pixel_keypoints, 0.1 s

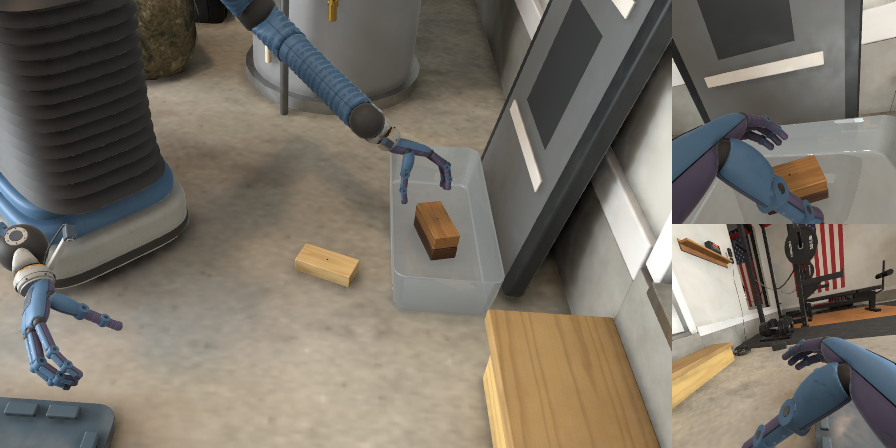R -396 206 1098, 78 61 12, -21 43 -88, 116, tips 15 -27 139, 23 111 142, 6 111 142, -11 112 137. L 226 -81 1682, 26 94 21, -92 31 -23, 104, tips 15 19 141, 23 -100 142, 6 -100 142, -11 -101 137. Camera 1191, 5 -77 -64

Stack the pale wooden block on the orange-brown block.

R201619500281650500238723500 L554386487550467486587440492t500499500i500499500m500500500r500499500
